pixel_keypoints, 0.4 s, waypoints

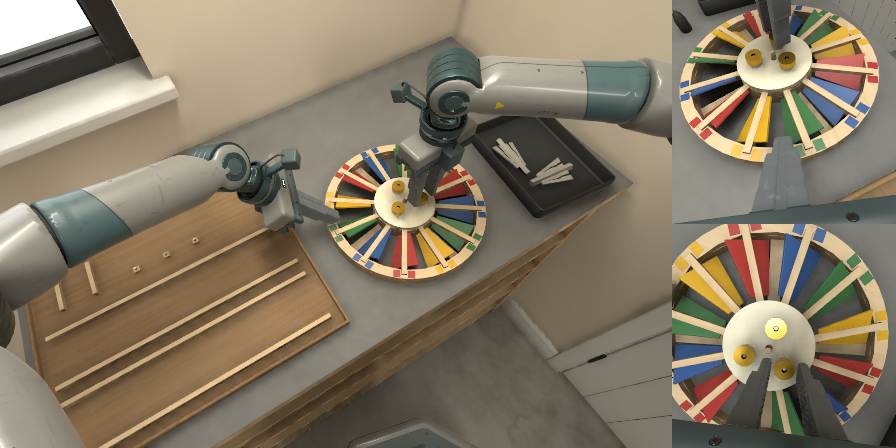R 167 -59 750, 3 51 86, 81 -51 28, 32. L -10 -15 759, 62 26 74, 24 84 -50, 0. Base. Camera 1549, -3 -51 -86

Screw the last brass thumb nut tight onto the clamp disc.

R595395509577469504591443511 L452460504495495503493483503 B500500500
